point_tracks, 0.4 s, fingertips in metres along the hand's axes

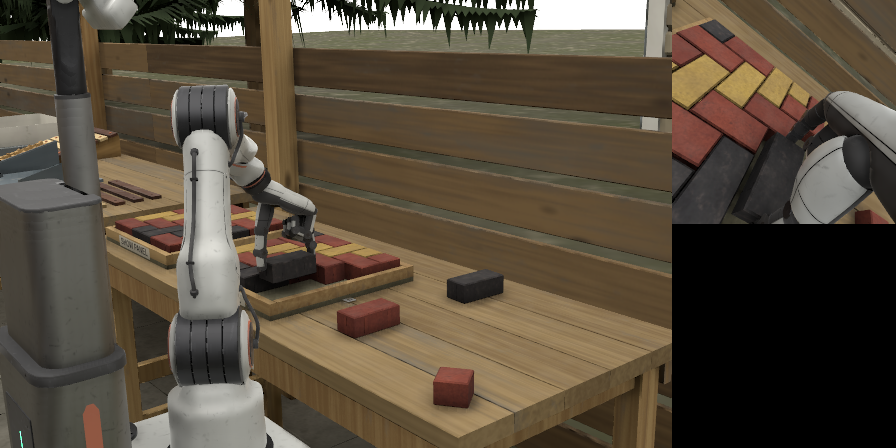R -109 73 1900, 4 97 24, 80 -18 57, 78, tips 21 -1 177, 21 132 178, 9 64 89, -14 61 79, -31 60 72. Base. Camera 630, -3 -97 -25
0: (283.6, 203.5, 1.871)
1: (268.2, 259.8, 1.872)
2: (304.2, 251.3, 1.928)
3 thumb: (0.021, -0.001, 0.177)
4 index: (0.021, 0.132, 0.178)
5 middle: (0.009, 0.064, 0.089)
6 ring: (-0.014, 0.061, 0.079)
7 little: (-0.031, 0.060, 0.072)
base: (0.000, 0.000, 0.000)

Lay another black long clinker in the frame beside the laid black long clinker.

0: (283.2, 217.2, 1.881)
1: (270.8, 272.5, 1.886)
2: (301.1, 264.9, 1.933)
3 thumb: (0.022, 0.039, 0.176)
4 index: (0.023, 0.092, 0.176)
7 little: (-0.030, 0.059, 0.073)
